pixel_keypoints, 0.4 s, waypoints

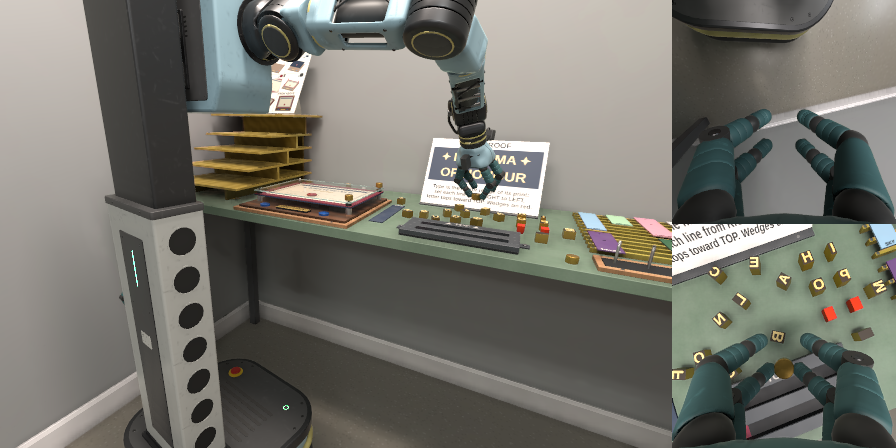R 369 -89 889, 34 76 55, 66 22 -71, 33, tips 18 -24 131, 19 25 131, -19 17 132, -19 -17 131. L -632 271 1120, -13 98 14, -60 3 -80, 26, tips 18 21 131, 19 -21 131, -19 -21 131, -19 21 131. Base. Camera 1074, 2 -96 -29

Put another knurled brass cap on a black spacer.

R594382579586436579607439591t500500500i500500500m500491497r500509497 L307570500295627496314620503t500500500i500500500m500500500r500500500 B500500500
